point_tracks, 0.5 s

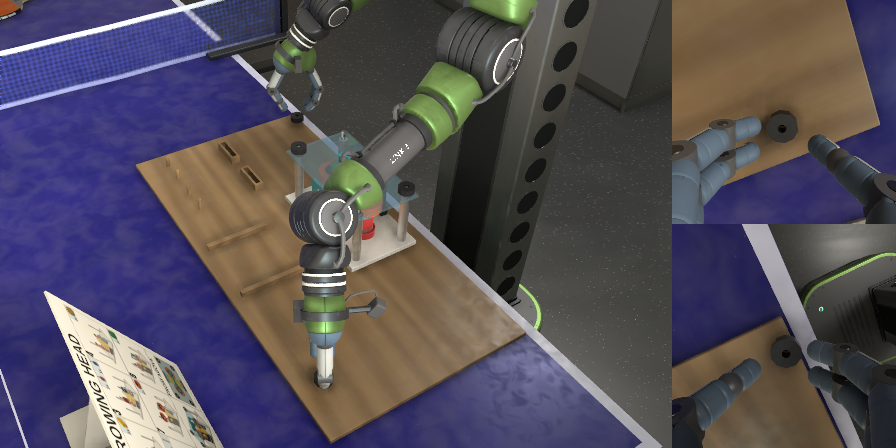R -89 -266 1578, -2 75 66, 98 -13 18, 36, tips 0 -27 145, 12 26 146, -12 26 147. L -18 205 1047, -2 75 66, 4 66 -75, 37, tips 0 28 145, 12 -26 147, -12 -26 147. Base. Camera 901, 2 -75 -66
0: (293.7, 53.5, 1.499)
1: (282.3, 104.1, 1.573)
2: (307.4, 101.4, 1.583)
3: (0.000, -0.027, 0.145)
4: (0.012, 0.026, 0.146)
5: (-0.012, 0.026, 0.147)
10: (323.3, 308.1, 0.967)
11: (323.2, 379.1, 1.025)
12: (322.0, 347.6, 1.068)
13: (0.000, 0.028, 0.145)
14: (0.012, -0.026, 0.147)
15: (-0.012, -0.026, 0.147)
base: (0.000, 0.000, 0.000)

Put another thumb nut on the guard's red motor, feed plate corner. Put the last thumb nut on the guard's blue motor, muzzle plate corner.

0: (294.0, 64.5, 1.516)
1: (284.8, 113.8, 1.591)
2: (305.6, 111.6, 1.599)
3: (0.000, -0.023, 0.145)
4: (0.012, 0.022, 0.146)
5: (-0.012, 0.022, 0.147)
10: (323.2, 321.0, 0.984)
11: (323.1, 387.1, 1.046)
12: (322.1, 361.4, 1.081)
13: (0.000, 0.022, 0.145)
14: (0.012, -0.022, 0.147)
15: (-0.012, -0.022, 0.147)
